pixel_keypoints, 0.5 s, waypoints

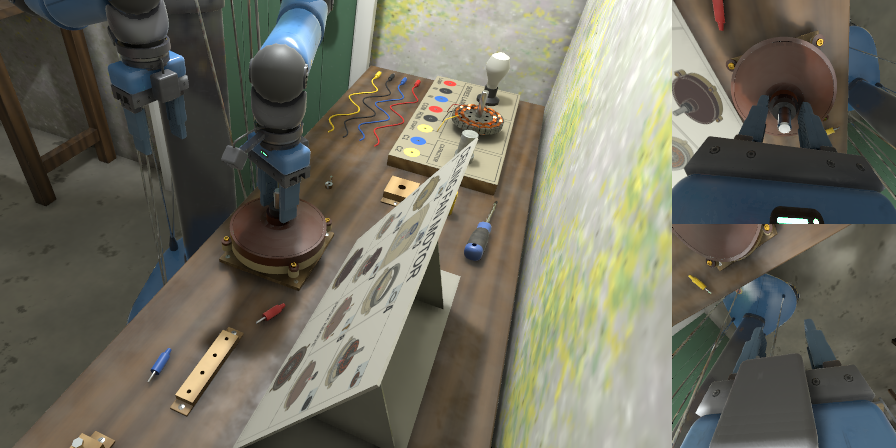R -273 -136 749, -8 75 66, -61 49 -63, 55. L -94 -31 783, -8 76 65, -66 -53 53, 42. Base. Camera 1395, 8 -75 -65

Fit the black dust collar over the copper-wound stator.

R311256500 L442299439431394446454422444 B500500500
